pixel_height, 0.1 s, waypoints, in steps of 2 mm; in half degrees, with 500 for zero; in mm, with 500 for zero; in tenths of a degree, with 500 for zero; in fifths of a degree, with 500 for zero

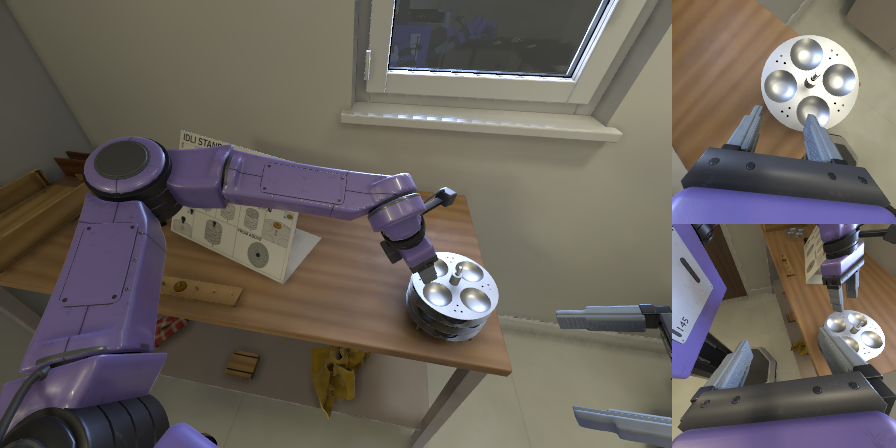R 267 321 133, -76 56 33, 32 -12 94, 94. L 165 429 370, 41 88 23, 33 9 -94, 58. Base. Head 27 41. Camera 1413, 0 66 75, 100 0 0

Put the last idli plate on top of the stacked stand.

R579364546500500500500 L369255487513491513500 B500500500 E499500
